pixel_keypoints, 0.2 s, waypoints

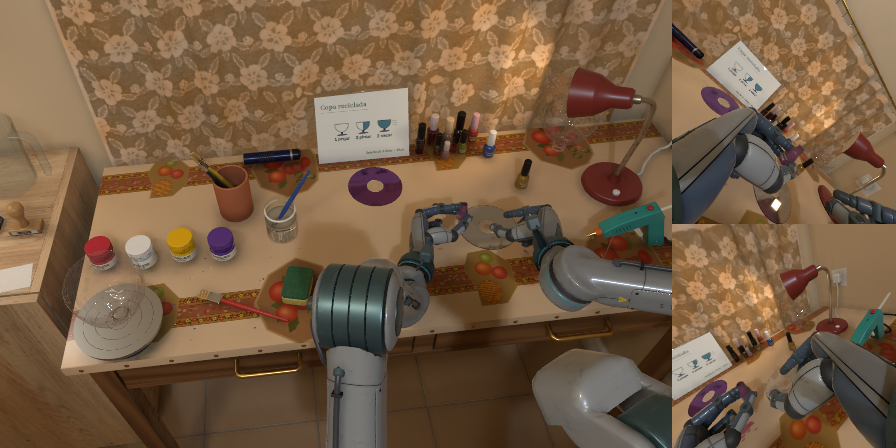R 297 -6 996, -56 -7 82, 71 -55 44, 10, tips 15 27 122, 15 67 123, 6 37 87, -9 31 78, -18 32 70. L 232 -19 1048, 89 -34 30, 45 66 -60, 11, tips 15 -33 121, 24 -58 122, 5 -60 123, -8 -29 64, -17 -31 56. Camera 1654, -2 -65 -76

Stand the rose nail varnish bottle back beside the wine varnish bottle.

R707493505642487499653471502t500500500i500500500m500500500r500500499l500500500 L568516500626488503620478497t503481493i498509497m500508496r500500498l501500501
